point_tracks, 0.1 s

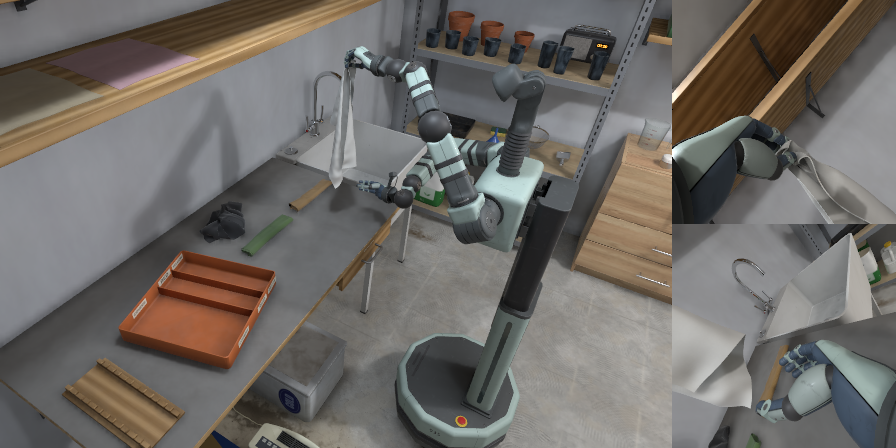R 95 -153 1826, -97 -16 15, 19 -22 96, 54, tips 12 6 104, 18 73 105, 4 73 105, -10 73 102. L 50 -539 1586, -61 16 77, 44 89 16, 0, tips 14 -39 102, 19 -49 106, 4 -49 104, -10 -39 100. Base. Camera 2039, 3 -78 -62
0: (390.0, 188.3, 1.808)
1: (358.1, 185.0, 1.791)
2: (360.7, 182.3, 1.861)
3: (0.012, 0.006, 0.104)
4: (0.018, 0.073, 0.105)
5: (0.004, 0.073, 0.105)
6: (-0.010, 0.073, 0.102)
10: (373.8, 47.8, 1.494)
11: (351.0, 66.5, 1.588)
12: (348.5, 60.9, 1.585)
13: (0.014, -0.039, 0.102)
14: (0.019, -0.049, 0.106)
15: (0.004, -0.049, 0.104)
16: (-0.010, -0.039, 0.100)
base: (0.000, 0.000, 0.000)

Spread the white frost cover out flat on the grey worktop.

0: (387.9, 190.3, 1.807)
1: (356.0, 186.7, 1.790)
2: (358.8, 184.2, 1.862)
4: (0.018, 0.072, 0.105)
10: (375.9, 45.8, 1.496)
11: (352.8, 64.7, 1.589)
12: (350.2, 59.2, 1.586)
13: (0.018, -0.066, 0.085)
14: (0.016, -0.025, 0.094)
15: (0.004, -0.041, 0.100)
